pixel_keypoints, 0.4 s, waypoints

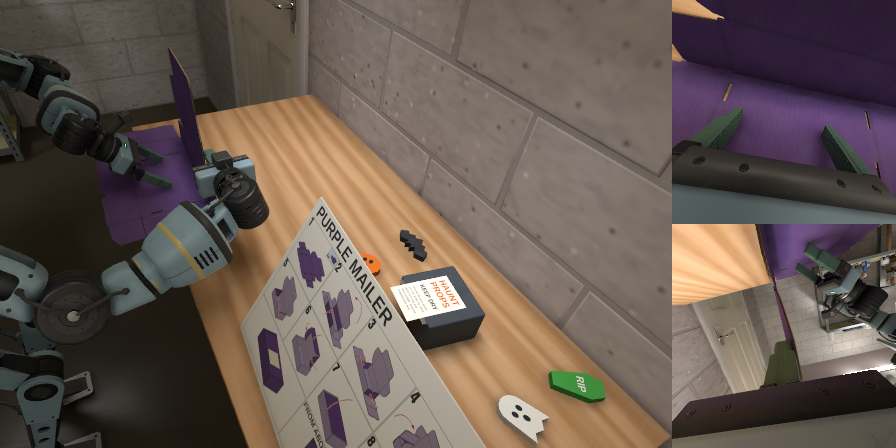R -268 -145 913, -51 -52 68, -86 30 -41, 0. L -445 -136 1095, 63 30 71, 44 62 -65, 110. Base. Camera 677, 6 -74 -67

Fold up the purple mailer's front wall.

R382484442371438453358445452 L299371503334444508324403507 B500500500
